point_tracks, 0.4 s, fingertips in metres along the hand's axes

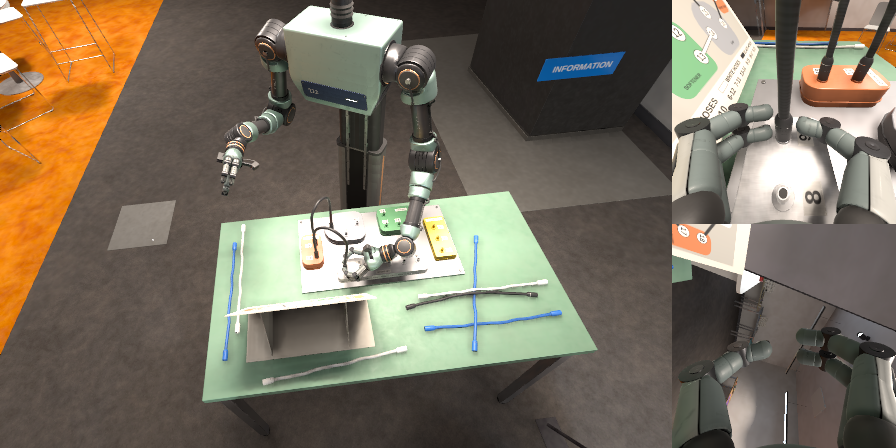R -326 -107 1080, 1 79 -61, 36 -57 -74, 23, tips 0 -20 129, 12 19 131, -12 20 131. L 25 156 1317, -92 32 23, -10 -76 65, 22, tips 0 20 129, 12 -18 131, -12 -19 131. Base. Camera 1188, -4 -62 -78
0: (231.7, 159.1, 1.153)
1: (223.9, 191.4, 1.096)
2: (225.9, 182.0, 1.064)
3 thumb: (0.000, -0.020, 0.129)
4 index: (0.012, 0.019, 0.131)
5 middle: (-0.012, 0.020, 0.131)
10: (373.2, 256.4, 1.289)
11: (341.2, 261.4, 1.330)
12: (342.5, 271.0, 1.303)
13 thumb: (0.000, 0.020, 0.129)
14 index: (0.012, -0.018, 0.131)
15 middle: (-0.012, -0.019, 0.131)
base: (0.000, 0.000, 0.000)

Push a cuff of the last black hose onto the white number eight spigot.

0: (231.7, 159.1, 1.153)
1: (223.9, 191.5, 1.096)
2: (225.9, 182.1, 1.064)
10: (376.0, 255.6, 1.287)
11: (343.9, 260.6, 1.329)
12: (345.2, 270.4, 1.301)
13 thumb: (0.000, 0.021, 0.129)
14 index: (0.012, -0.019, 0.131)
15 middle: (-0.012, -0.020, 0.131)
